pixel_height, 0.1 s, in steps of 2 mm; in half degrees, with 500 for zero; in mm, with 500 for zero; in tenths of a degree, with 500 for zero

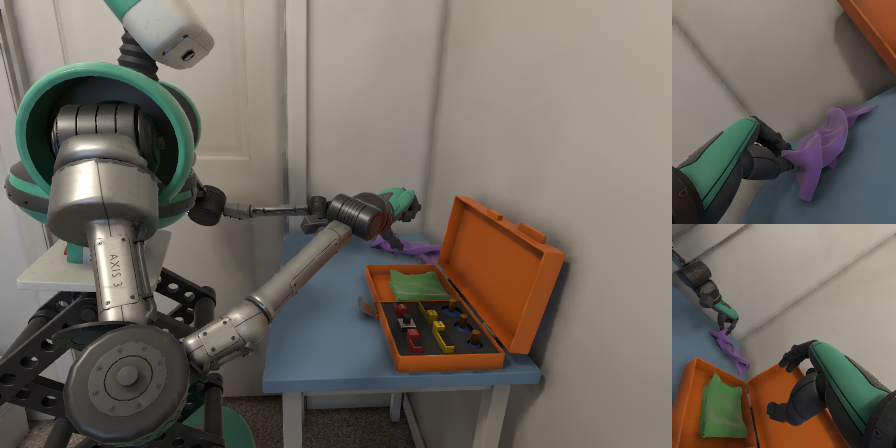R 134 235 692, 50 72 48, 17 -63 76, 55, tips 15 12 124, 23 82 125, 6 82 126, -10 40 66, -21 39 59. L 156 376 1066, 61 77 18, -73 64 -23, 0, tips 16 -41 125, 24 -52 126, 6 -49 127, -10 -40 66, -21 -40 59. Base. Camera 1175, 1 31 95, 100 -3 0

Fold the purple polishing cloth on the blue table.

R399228470500500500499t500501500i500500500m500499500r500500500l500500500 L382233399t500493498i500504499m499504498r500500500l500500499 B500500500
